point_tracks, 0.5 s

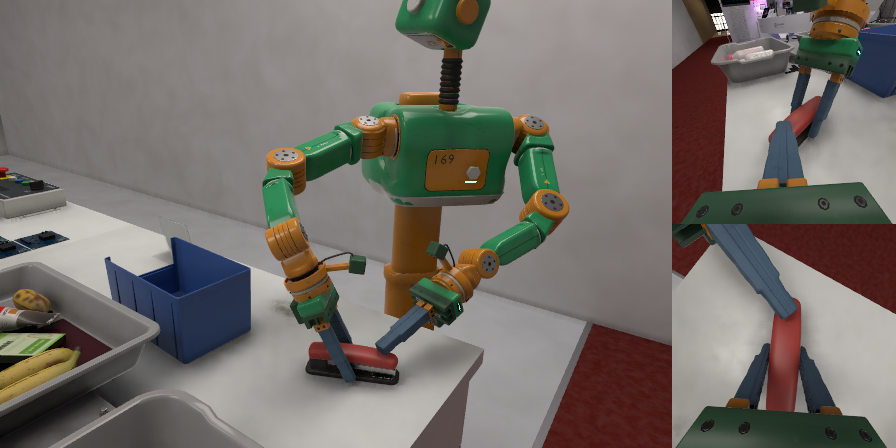R 23 224 771, 42 88 22, -18 32 -93, 37. L 77 189 756, -75 53 -39, -59 -27 76, 0. Camera 483, 2 -94 -33
0: (317.3, 299.8, 0.744)
1: (352.0, 353.3, 0.798)
2: (346.4, 374.5, 0.744)
10: (435.9, 298.8, 0.803)
11: (380.1, 341.2, 0.763)
12: (388.6, 347.1, 0.748)

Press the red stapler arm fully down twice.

0: (317.8, 299.2, 0.745)
1: (350.8, 359.2, 0.781)
2: (349.0, 366.5, 0.762)
10: (435.1, 304.8, 0.808)
11: (380.3, 348.4, 0.769)
12: (388.7, 354.4, 0.754)
